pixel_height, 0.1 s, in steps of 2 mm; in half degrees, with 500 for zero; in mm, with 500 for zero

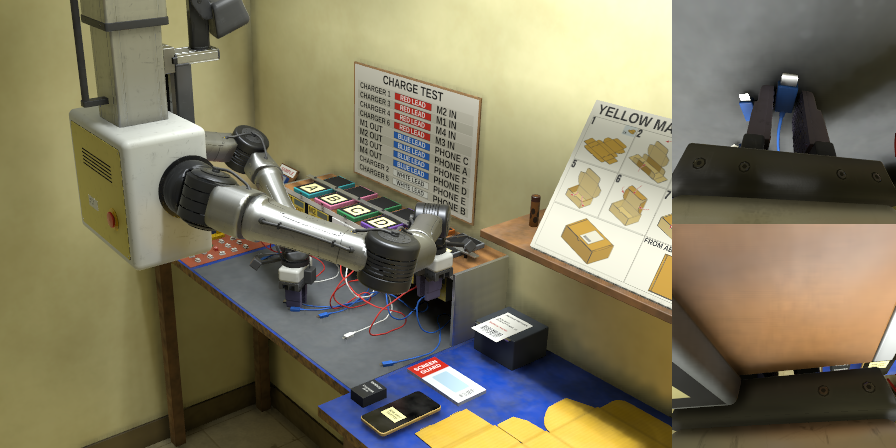R 204 903 1740, 0 100 0, 59 0 -81, 15. L -101 1020 1919, 0 100 0, 34 0 94, 22. Camera 1854, 0 39 92, 100 0 0

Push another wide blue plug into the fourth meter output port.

R428290475500500500515 L296299417500500500505
